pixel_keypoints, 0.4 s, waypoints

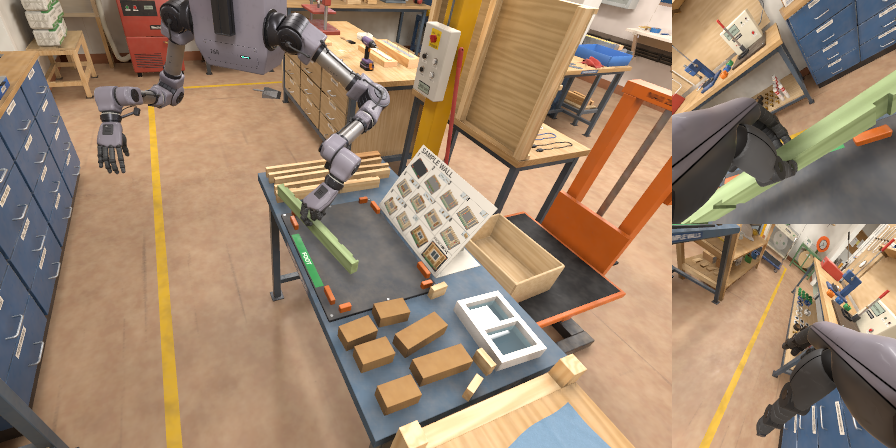R -771 -226 1337, -7 77 64, 20 64 -74, 96, tips 15 -12 123, 26 105 124, 5 106 125, -16 106 122, -40 102 103. L -76 -16 1225, -8 75 65, 81 -33 48, 21, tips 15 -27 124, 22 -63 125, 5 -63 125, -12 -43 56, -28 -40 51. Base. Camera 894, 8 -77 -64

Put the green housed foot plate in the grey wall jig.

R278360500292394500284418500t500500500i500500500m500500500r500500500l500500500 L483470479484512476477514485t502480494i499509497m500509497r500500500l500500500 B500500500
